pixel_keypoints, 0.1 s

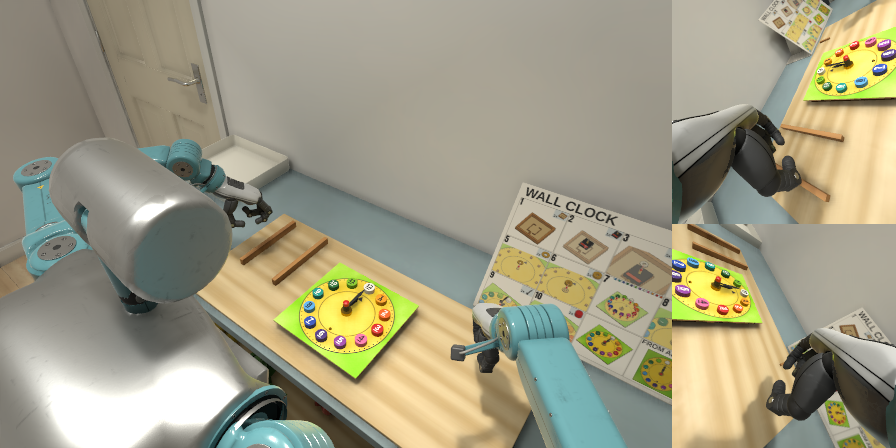R 248 221 753, 4 78 63, 9 -63 77, 12, tips 17 28 107, 18 66 108, 7 43 74. L -205 4 1054, 5 78 62, -96 20 -17, 11, tips 17 -28 106, 18 -66 108, 6 -43 74. Base. Camera 801, -4 -78 -62

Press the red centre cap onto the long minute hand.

R654621500t499499500i500500500m500500499 L404437503405502502421497503t500500500i500501500m500500500 B500500500
